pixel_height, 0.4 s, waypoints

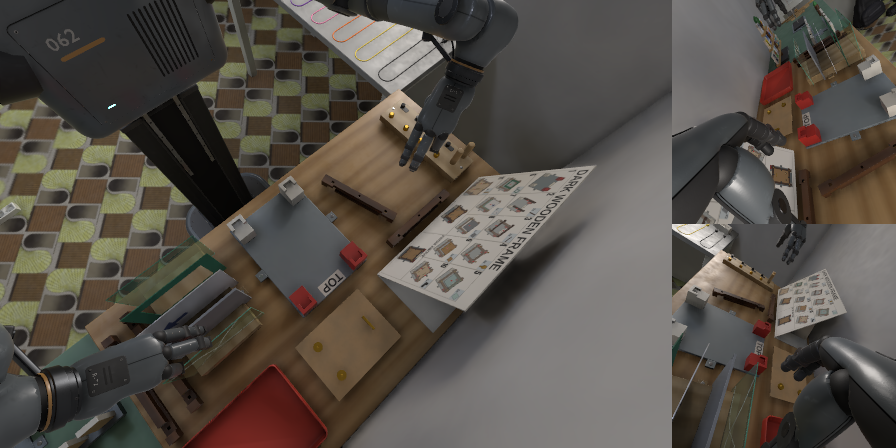R -242 544 -21, 2 100 0, 92 -2 39, 96, tips 17 -10 123, 29 103 124, 6 104 125, -13 40 67. L 196 560 386, 0 100 -1, 45 1 89, 96, tips 17 13 122, 29 -106 123, 6 -107 125, -13 -40 67. Base. Camera 805, 4 94 34, 100 -4 0

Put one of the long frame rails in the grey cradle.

R130369264500488500466t500518501i498480500m500480500r500500500 L419140245t500500500r500500500 B500500500
